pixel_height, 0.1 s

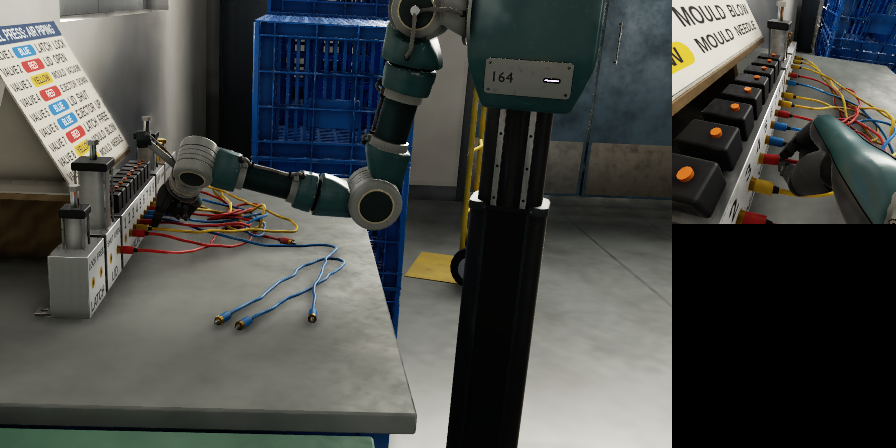R -334 439 1447, -52 85 10, 9 -6 99, 0, tips 12 49 120, 15 64 127, 7 45 63, -10 43 56, -22 42 51. Base. Camera 492, 1 28 96, 100 -5 0

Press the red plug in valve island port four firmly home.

R152223051500499501500t510535474i514441459m500500500r500500500l500500500 B500500500
